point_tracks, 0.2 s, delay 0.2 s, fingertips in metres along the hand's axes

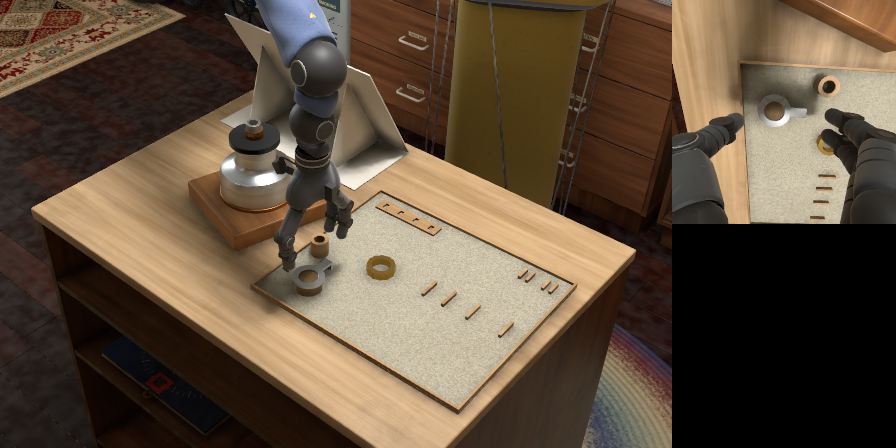R -42 35 1682, -1 77 63, 65 -48 60, 106, tips 0 -65 177, 15 63 178, -15 63 178. Base. Camera 1175, 0 -78 -62
0: (311.6, 189.7, 1.606)
1: (288.7, 259.2, 1.645)
2: (334.2, 225.5, 1.720)
3 thumb: (0.000, -0.065, 0.177)
4 index: (0.015, 0.063, 0.178)
5 middle: (-0.015, 0.063, 0.178)
base: (0.000, 0.000, 0.000)

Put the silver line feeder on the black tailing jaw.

0: (311.8, 201.5, 1.619)
1: (289.4, 270.7, 1.656)
2: (334.1, 236.4, 1.732)
3 thumb: (0.000, -0.065, 0.176)
4 index: (0.015, 0.064, 0.178)
5 middle: (-0.015, 0.064, 0.178)
